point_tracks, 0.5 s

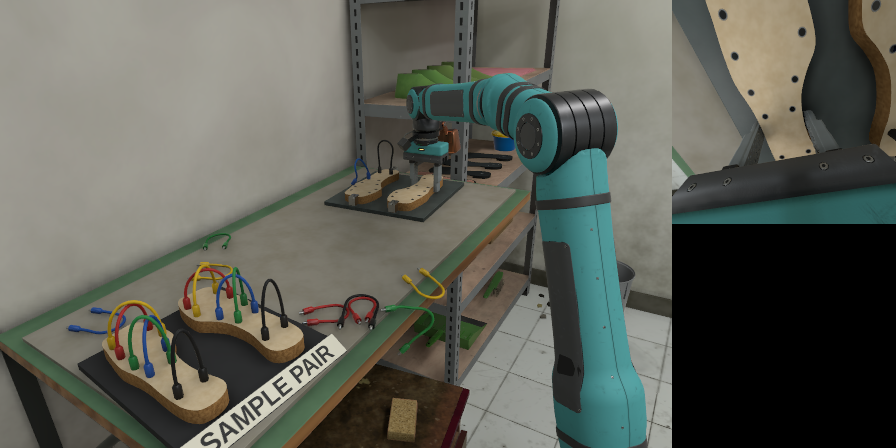R 244 -105 1353, 6 92 39, -80 -18 57, 56. Camera 490, -6 -92 -39
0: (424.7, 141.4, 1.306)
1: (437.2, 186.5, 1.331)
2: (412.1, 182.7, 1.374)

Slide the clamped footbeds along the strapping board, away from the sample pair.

0: (424.6, 141.1, 1.306)
1: (439.8, 186.7, 1.327)
2: (409.8, 181.7, 1.380)
